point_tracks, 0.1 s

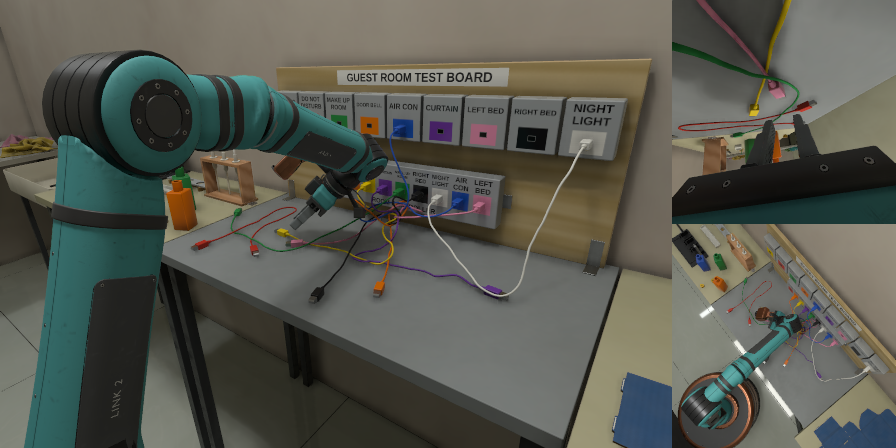R -92 -7 992, -69 61 40, -17 40 -90, 27. Camera 446, -5 -92 -39
0: (330.9, 187.6, 0.944)
1: (299.2, 216.2, 1.013)
2: (294.3, 223.8, 0.971)

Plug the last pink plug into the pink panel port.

0: (327.6, 202.4, 0.961)
1: (295.1, 228.5, 1.027)
2: (290.3, 236.3, 0.986)
